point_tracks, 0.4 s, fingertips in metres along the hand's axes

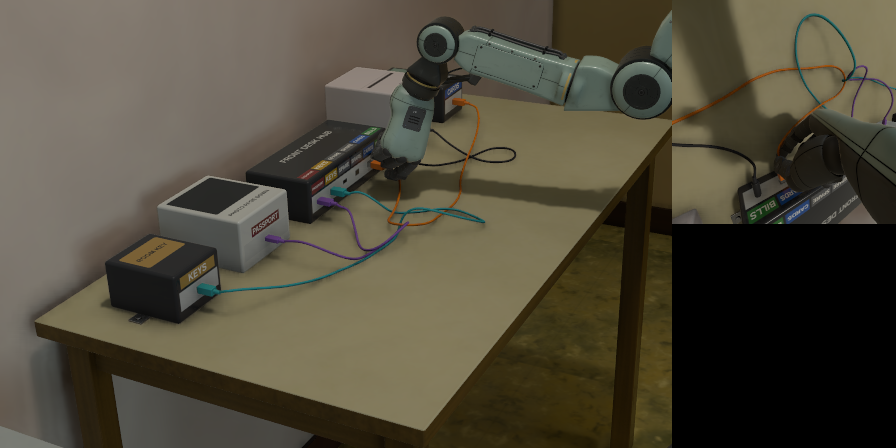R 96 -119 2046, -38 32 87, -11 92 -38, 0, tips 28 62 142, 27 81 151, 7 49 77, -13 45 71. Base. Camera 805, -5 -91 -42
0: (416.1, 132.3, 1.942)
1: (387.8, 152.7, 2.050)
2: (386.8, 162.5, 2.042)
3 thumb: (0.028, 0.062, 0.142)
4 index: (0.027, 0.081, 0.151)
5 middle: (0.007, 0.049, 0.077)
6 ring: (-0.013, 0.045, 0.071)
base: (0.000, 0.000, 0.000)

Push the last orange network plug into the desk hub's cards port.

0: (416.1, 132.3, 1.942)
1: (387.8, 152.7, 2.050)
2: (386.8, 162.6, 2.043)
3 thumb: (0.027, 0.068, 0.141)
4 index: (0.027, 0.064, 0.146)
